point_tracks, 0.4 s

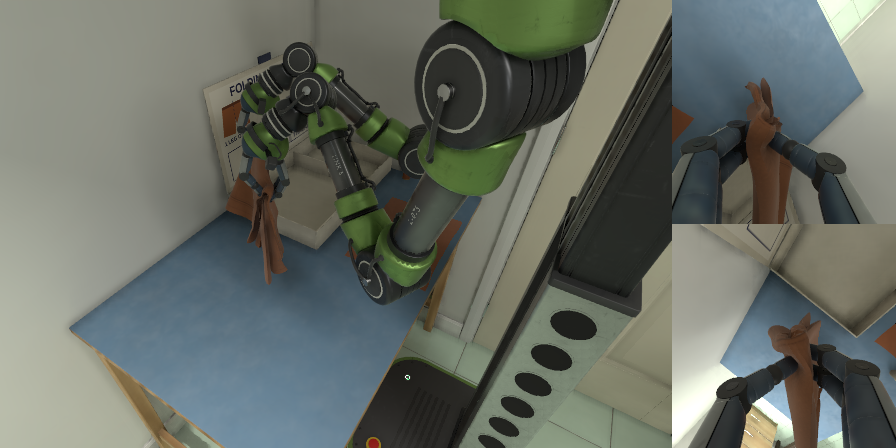R -206 -199 985, -28 76 59, 94 10 32, 1, tips 0 6 139, 12 24 146, -12 24 146. L -168 -70 838, -27 77 58, -94 -10 -31, 2, tips 0 -9 140, 12 -28 145, -12 -28 145. Base. Camera 822, 2 -76 -65
0: (260.3, 97.3, 0.914)
1: (248.1, 142.3, 0.981)
2: (256.6, 143.7, 0.988)
3: (0.000, 0.006, 0.139)
4: (0.012, 0.024, 0.146)
5: (-0.012, 0.024, 0.146)
10: (265.3, 139.5, 0.768)
11: (250.3, 189.3, 0.834)
12: (261.0, 190.6, 0.841)
13: (0.000, -0.009, 0.140)
14: (0.012, -0.028, 0.145)
15: (-0.012, -0.028, 0.145)
base: (0.000, 0.000, 0.000)

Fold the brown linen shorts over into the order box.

0: (274.5, 79.8, 0.959)
1: (259.7, 121.8, 1.031)
2: (267.3, 124.1, 1.035)
3: (0.000, 0.021, 0.129)
4: (0.012, 0.002, 0.138)
5: (-0.012, 0.002, 0.138)
10: (264.3, 116.9, 0.809)
11: (247.7, 163.0, 0.880)
12: (256.5, 165.6, 0.884)
13: (0.000, -0.024, 0.128)
14: (0.012, -0.009, 0.140)
15: (-0.012, -0.009, 0.140)
